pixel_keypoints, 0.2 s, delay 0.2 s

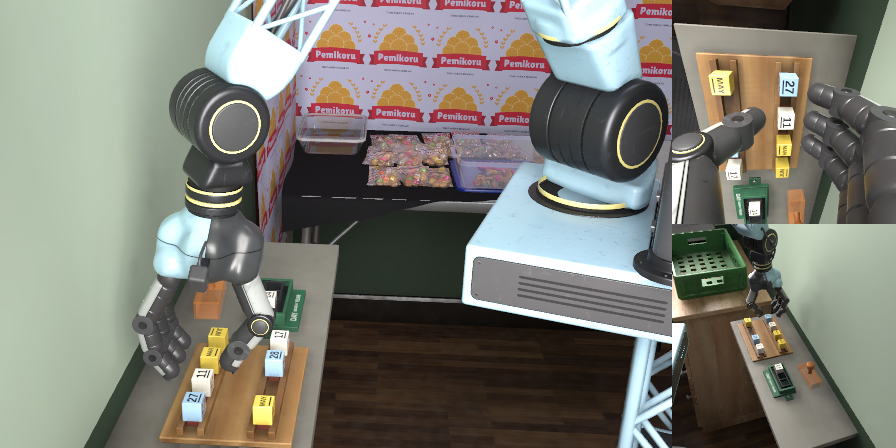R -150 143 976, -11 91 39, -99 -13 1, 38, tips 0 -31 176, 30 31 178, 0 30 178, -30 31 178. Camera 599, 2 -92 -38

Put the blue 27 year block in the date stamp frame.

R366565479388714479333704479t500499500i500500500m500501501r500500500
